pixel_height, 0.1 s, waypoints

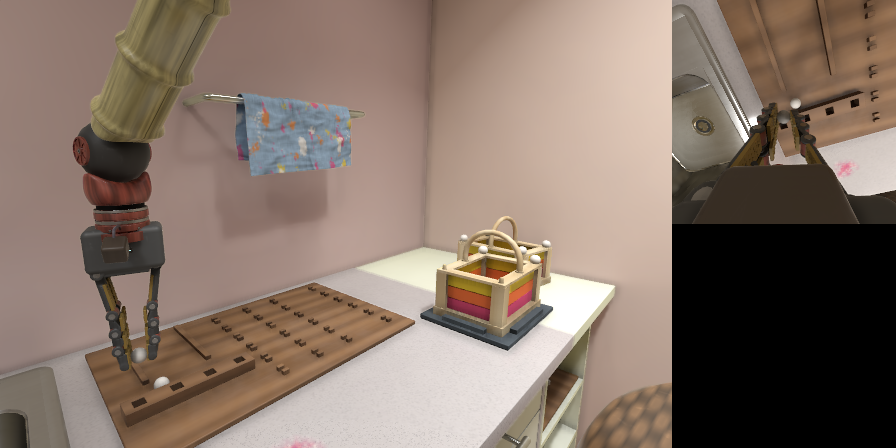R -288 264 468, 0 100 1, 90 0 44, 19. Base. Camera 351, 0 18 98, 100 1 0

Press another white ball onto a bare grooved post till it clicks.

R173324117500498499490 B500500500
